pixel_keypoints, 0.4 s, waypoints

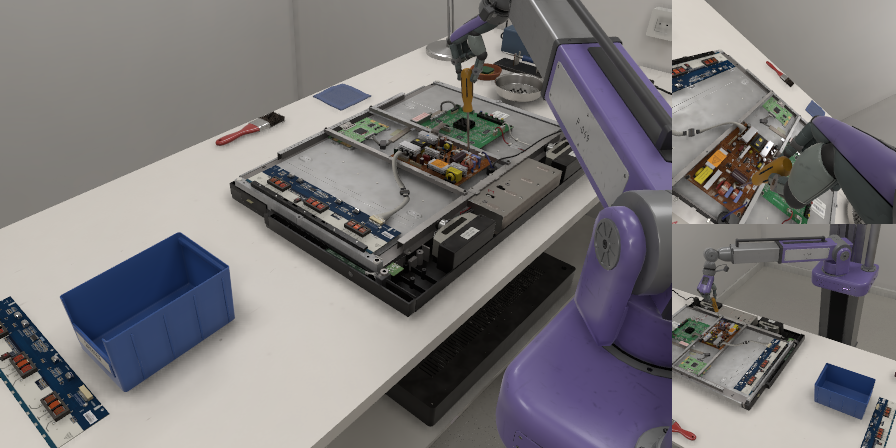R 281 -320 1309, 14 87 48, -72 -25 65, 2, tips 16 30 122, 16 62 122, 7 32 70, -8 29 64, -17 30 57. Camera 1596, -2 -80 -59

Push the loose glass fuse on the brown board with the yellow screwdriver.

R626195502631280504625280500t503532485i506469488m500500501r500500499l501500501
